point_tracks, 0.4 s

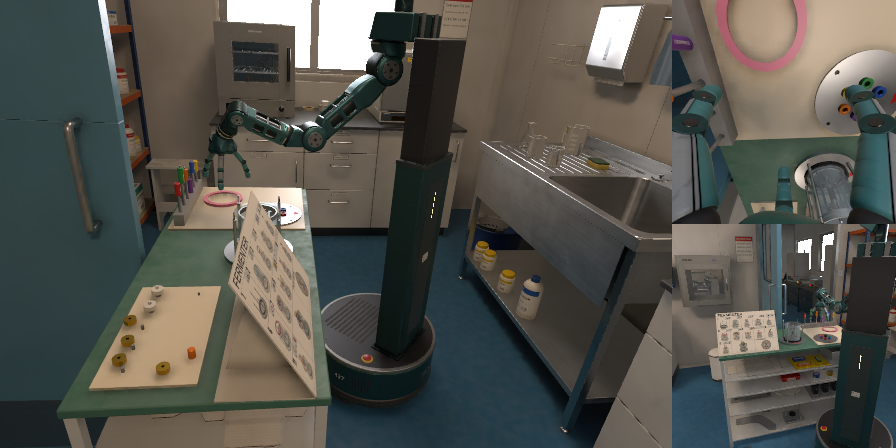R -391 -163 1496, -4 91 42, 90 22 -38, 148, tips 0 -85 152, 73 42 153, -73 42 153. Base. Camera 655, 5 -90 -43
0: (221.7, 143.3, 1.446)
1: (205.5, 172.6, 1.528)
2: (243.6, 181.2, 1.464)
3: (0.000, -0.085, 0.152)
4: (0.073, 0.042, 0.153)
5: (-0.073, 0.042, 0.153)
base: (0.000, 0.000, 0.000)

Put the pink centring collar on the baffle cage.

0: (220.5, 146.4, 1.506)
1: (206.4, 173.7, 1.595)
2: (239.6, 183.5, 1.518)
3: (0.000, -0.084, 0.152)
